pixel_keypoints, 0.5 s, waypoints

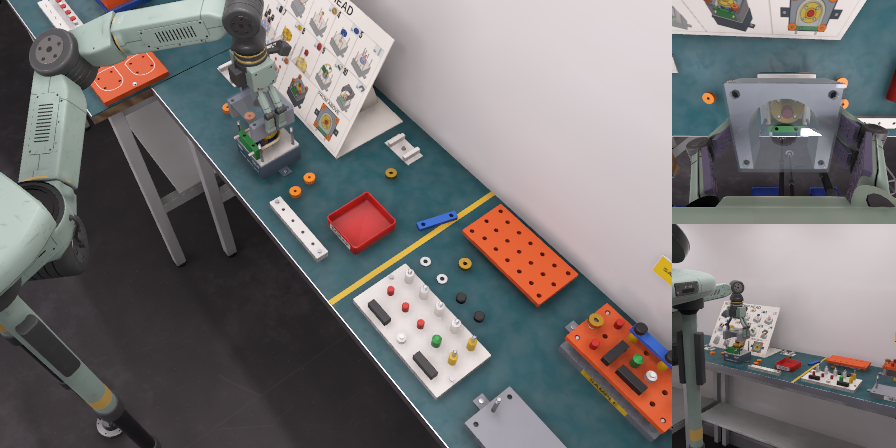R -158 -240 1370, 3 56 83, 59 66 -46, 103. Base. Camera 1144, -3 -56 -83

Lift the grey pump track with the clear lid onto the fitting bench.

R355187556354233549379274555 B500500500
